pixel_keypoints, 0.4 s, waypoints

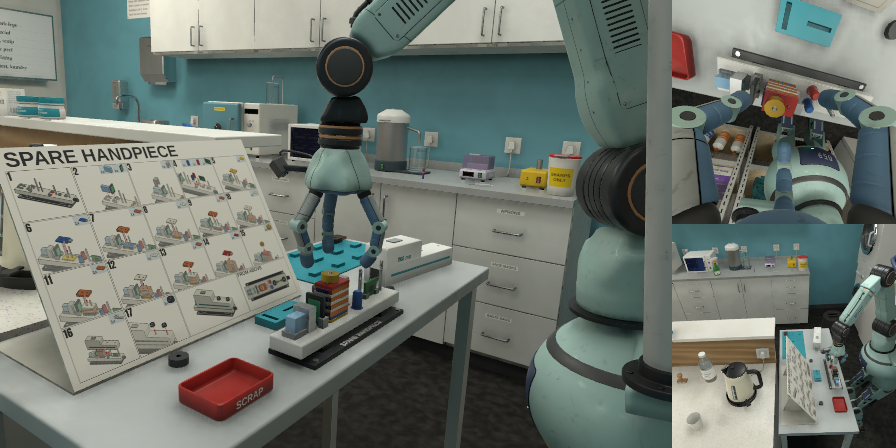R -2 41 748, -5 97 22, 76 -11 64, 78, tips 0 -46 146, 42 24 147, -40 23 147. Base. Camera 327, 4 -98 -22

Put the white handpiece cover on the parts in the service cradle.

R516413561499544542523521575t500500500i499500500m499500500 B500500500
